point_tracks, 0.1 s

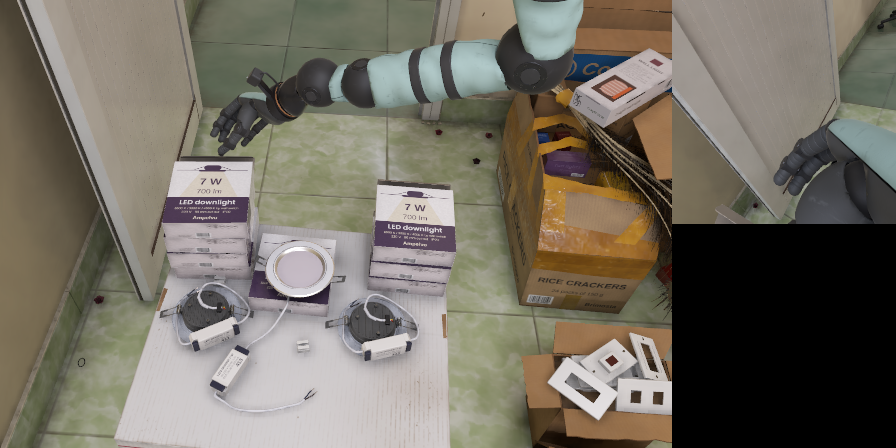R -205 -150 1103, -67 69 27, -27 -56 78, 44, tips 15 17 124, 23 76 126, 5 76 125, -13 77 122, -34 77 109. Base. Camera 1426, 2 -64 -76
0: (263.6, 89.4, 1.071)
1: (223.3, 147.9, 1.078)
2: (218.8, 131.6, 1.128)
3: (0.015, 0.017, 0.124)
4: (0.023, 0.076, 0.126)
5: (0.005, 0.076, 0.125)
6: (-0.013, 0.077, 0.122)
7: (-0.034, 0.077, 0.109)
base: (0.000, 0.000, 0.000)

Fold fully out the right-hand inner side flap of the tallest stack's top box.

0: (263.0, 93.9, 1.070)
1: (222.8, 152.6, 1.075)
2: (217.9, 136.4, 1.126)
4: (0.023, 0.077, 0.126)
6: (-0.014, 0.077, 0.122)
7: (-0.035, 0.077, 0.109)
